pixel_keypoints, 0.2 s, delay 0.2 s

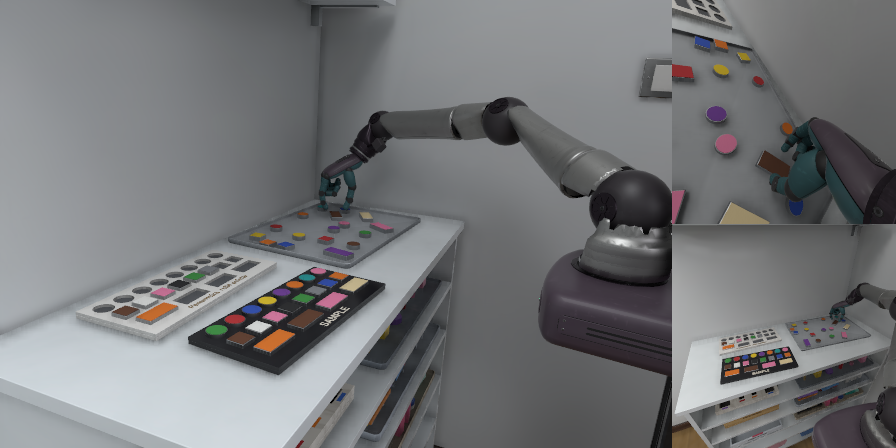R -1 -49 1386, -5 96 26, -99 -1 -14, 23, tips 15 21 124, 15 73 125, 7 44 74, -10 40 66, -22 39 60. Base. Camera 362, 5 -96 -27

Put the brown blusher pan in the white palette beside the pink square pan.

R501403503506472503493471503t500500500i500500500m500500500r500500500l500500500 B500500500
